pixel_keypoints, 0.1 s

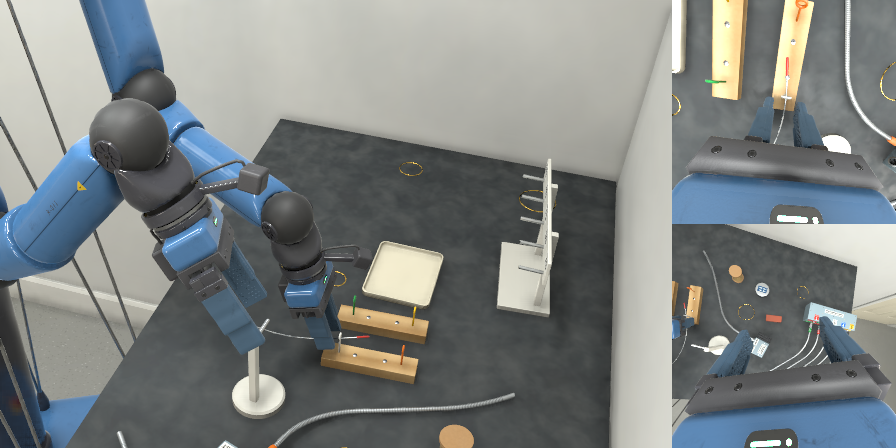R -92 96 898, 49 80 34, 6 36 -93, 94. L -13 170 1325, 25 80 54, -23 59 -77, 30. Base. Camera 1006, 5 -79 -61

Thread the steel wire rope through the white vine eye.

R352497500 L472573499489682495499640503 B500500500
